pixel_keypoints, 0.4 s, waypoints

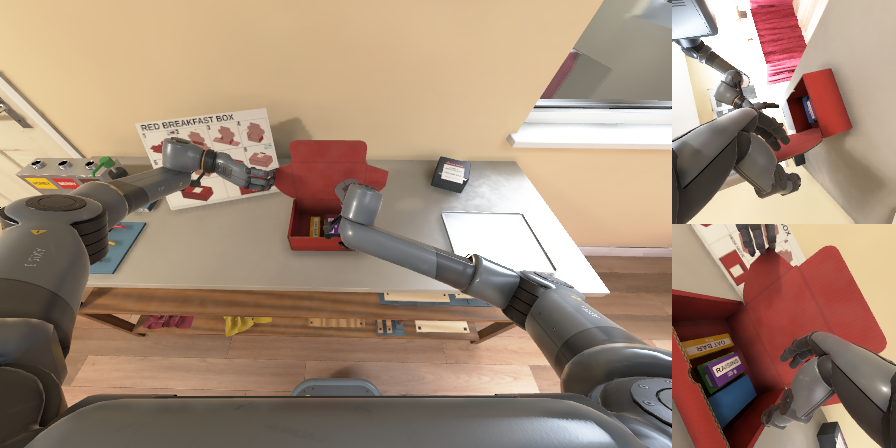R 43 -51 701, 23 36 90, -38 -82 42, 74, tips 17 1 124, 28 92 125, 6 92 125, -17 92 121. L -221 -146 726, 62 -18 77, -70 -56 43, 45, tips 17 -16 123, 26 -78 125, 6 -78 125, -15 -78 121. Base. Head 0 52. Camera 668, 0 -62 -79

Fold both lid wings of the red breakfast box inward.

R523453463536490491517458467t500501500i500498500m500498500r500497500 L390430500423422498433435503t500500500i500501500m500500500r500500500 B500500500
